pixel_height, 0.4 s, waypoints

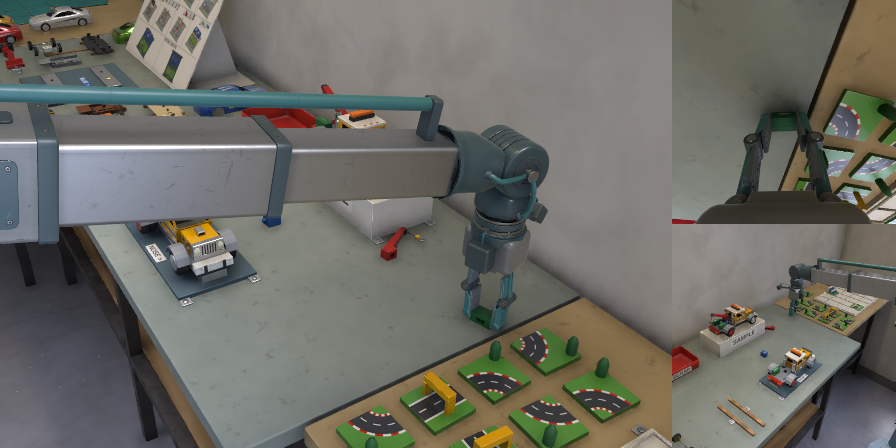R 212 600 750, 0 100 0, 73 0 -68, 31. Base. Camera 620, 1 53 85, 100 -1 0

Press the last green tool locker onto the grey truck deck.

R470299034500513500469 B500500500
